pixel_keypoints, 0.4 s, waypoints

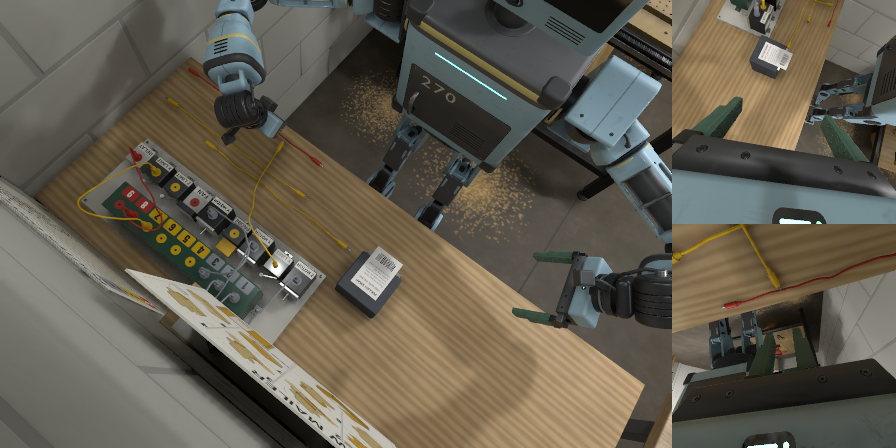R -151 -262 1141, 28 -11 96, -76 -63 15, 25. L 364 113 839, -58 -1 81, 47 -82 33, 110. Base. Camera 1140, 7 -33 -94

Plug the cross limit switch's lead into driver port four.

R425382609450392600437378599 L760601501703545501681635501 B500500500
